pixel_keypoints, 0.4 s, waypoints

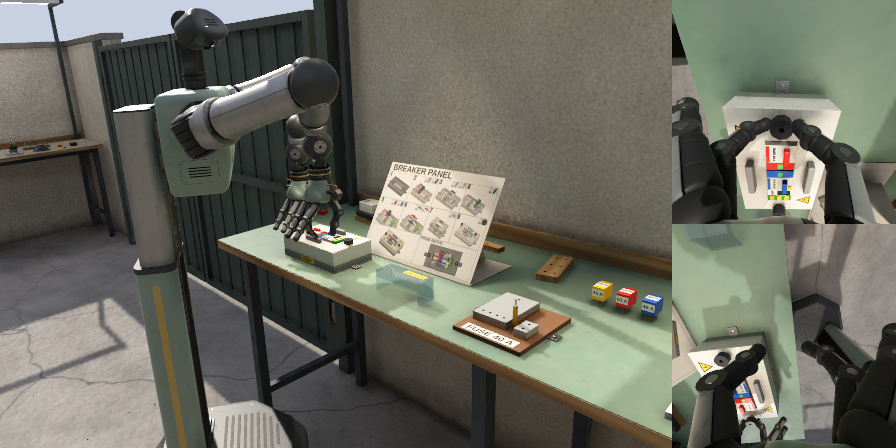R -34 19 1474, 6 96 29, -80 22 -56, 41, tips 0 -31 145, 23 102 129, 0 28 147, -23 99 133. L -102 -3 1772, 7 95 30, 79 -24 56, 21, tips 0 17 145, 23 -95 136, 0 -22 146, -23 -95 136. Base. Camera 603, -6 -95 -29

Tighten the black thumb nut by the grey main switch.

R484445500497505501477514498t500499500i500500500m500500500r500504496 L465444499471496496465498502t500488495i500511506m500518494r500509506 B500500500
